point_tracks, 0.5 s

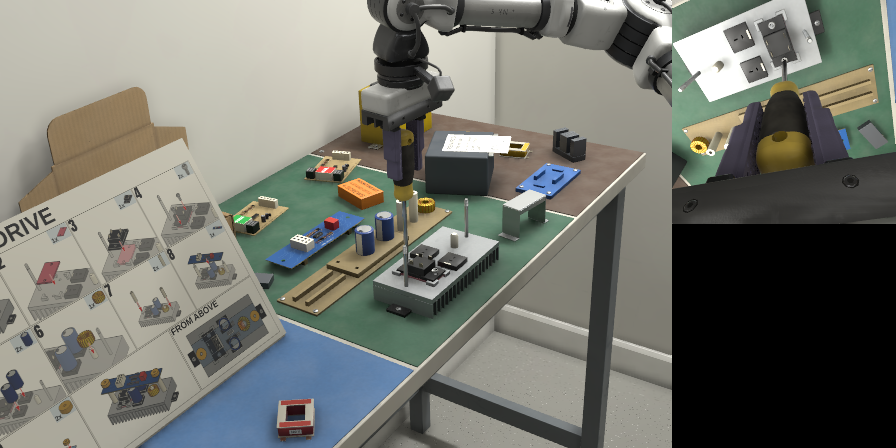R 94 -80 1224, 7 88 46, -70 37 -61, 31. Base. Camera 697, -7 -89 -46
0: (400.8, 80.6, 1.169)
1: (415.9, 158.4, 1.240)
2: (391.3, 170.8, 1.209)
base: (0.000, 0.000, 0.000)

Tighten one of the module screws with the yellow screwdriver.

0: (399.5, 83.0, 1.170)
1: (417.9, 165.7, 1.225)
2: (387.4, 167.8, 1.226)
